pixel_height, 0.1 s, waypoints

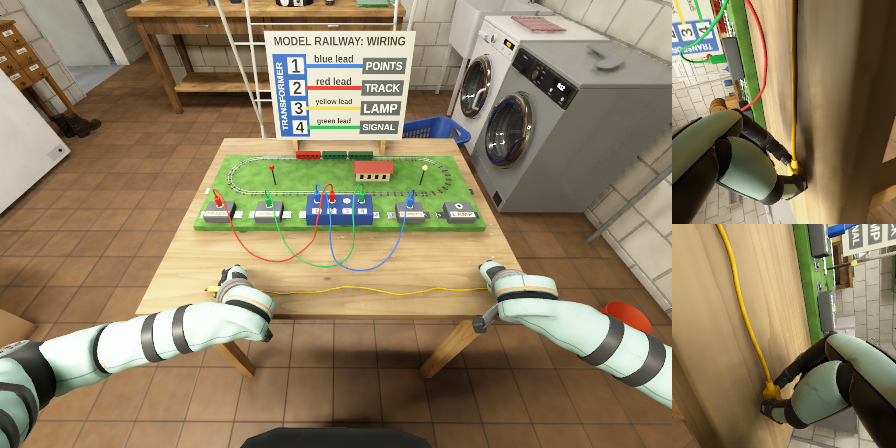R 347 536 286, 50 86 6, -13 0 99, 6, tips 13 26 105, 13 53 105, 5 37 62. L -254 537 285, -75 65 8, -10 0 -99, 5, tips 13 -26 105, 13 -51 106, 6 -36 62. Base. Head 0 40. Camera 550, 0 75 66, 100 0 0

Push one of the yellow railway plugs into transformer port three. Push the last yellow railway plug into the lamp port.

R494287011500499501494t500504500i500495500m500500500 L219288011500500500496t500497500i501505499m500500499 B500501500 E503500
